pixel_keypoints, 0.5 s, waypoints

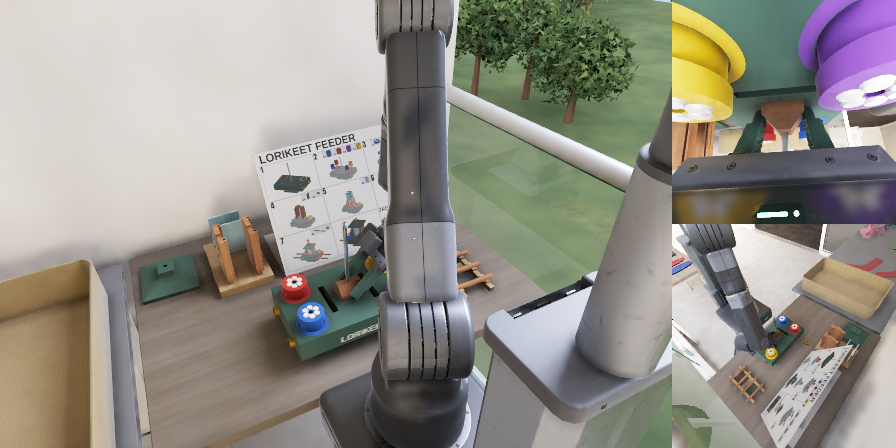R 31 123 942, -62 77 17, 41 50 -77, 44. Base. Camera 738, -6 -82 -57

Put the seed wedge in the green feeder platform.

R551522500506573506522606494 B500500500
